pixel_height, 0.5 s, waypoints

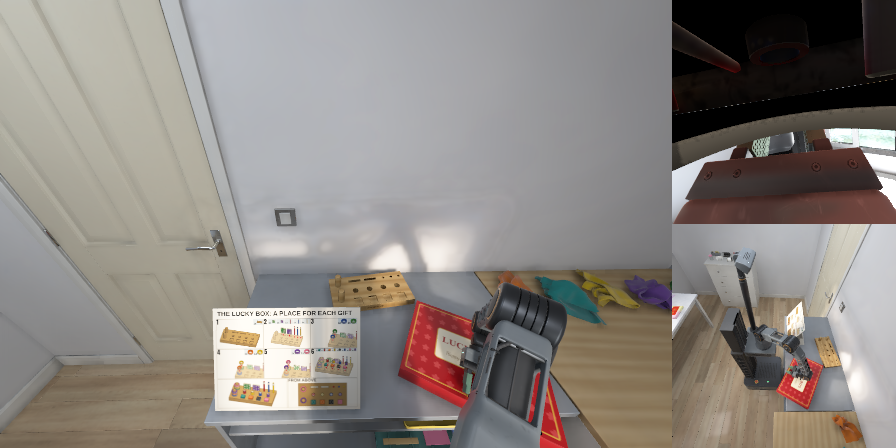R 391 729 277, -40 50 -77, 89 0 -47, 40. Base. Camera 808, 0 53 85, 100 0 0

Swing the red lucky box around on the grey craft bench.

R475393076501502500516 B500500500
